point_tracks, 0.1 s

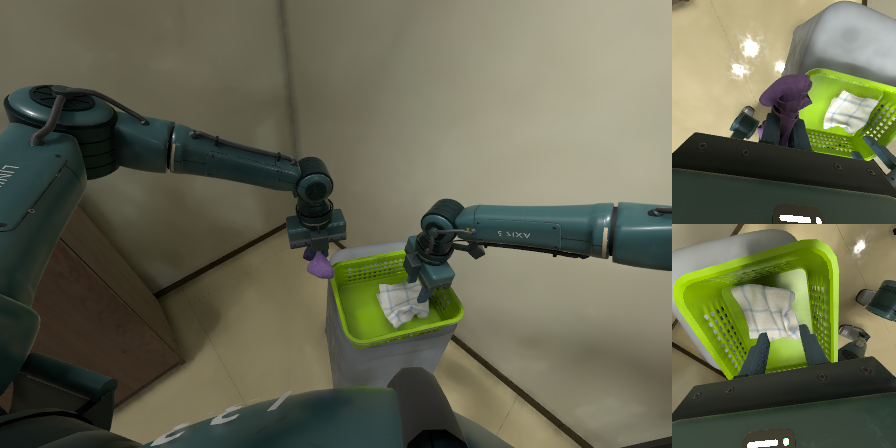R 184 145 606, -1 72 69, 23 67 -70, 42. L -37 79 591, 1 74 68, 97 -16 16, 11. Base. Camera 1157, 0 -73 -68
0: (429.9, 252.8, 0.523)
1: (410.6, 275.8, 0.627)
2: (422.7, 299.1, 0.584)
10: (314.6, 218.3, 0.510)
11: (324.9, 257.7, 0.594)
12: (311.1, 260.2, 0.589)
base: (0.000, 0.000, 0.000)

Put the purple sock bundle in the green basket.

0: (450.3, 245.1, 0.490)
1: (422.8, 264.7, 0.608)
2: (446.5, 304.3, 0.535)
10: (335.6, 227.3, 0.514)
11: (342.0, 265.3, 0.597)
12: (330.2, 267.6, 0.593)
